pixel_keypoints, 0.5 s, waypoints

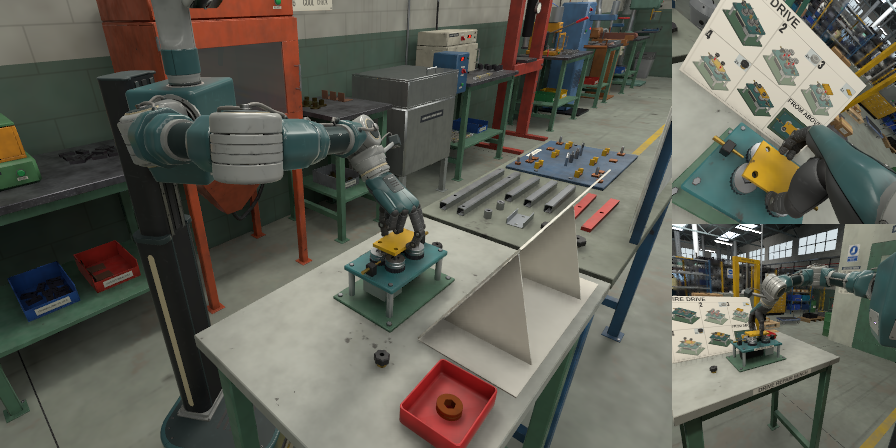R 132 26 863, 1 89 46, 72 31 -62, 53, tips 15 11 125, 23 79 125, 6 79 125, -10 43 56, -22 42 51. Base. Camera 566, -3 -89 -46

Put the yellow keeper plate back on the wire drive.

R565447506552519497571531515t501516499i499492499m500492499r500500500l501500501 B500500500
